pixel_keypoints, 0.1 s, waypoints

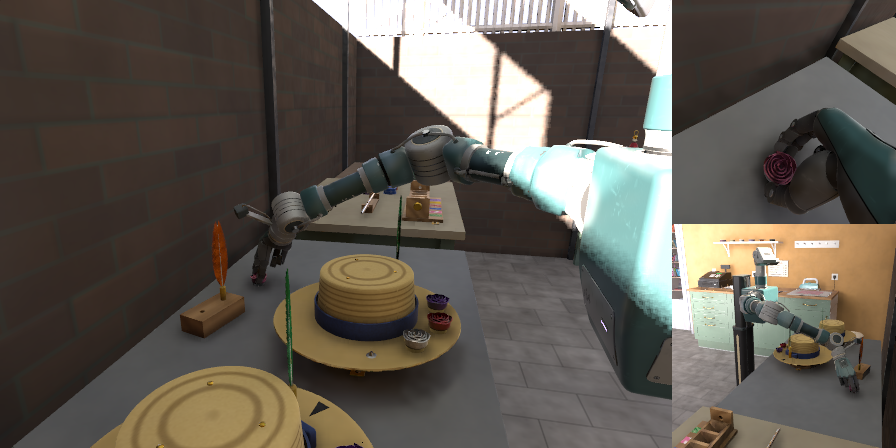R -190 126 1036, -30 93 21, -19 -27 94, 35, tips 15 20 125, 24 70 126, 6 70 126, -10 40 66, -21 39 60. Base. Camera 433, 0 -96 -28

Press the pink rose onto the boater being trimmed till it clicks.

R436507500423579508423570493t501515497i499495499m500495498r500500498l501500497 B500499500
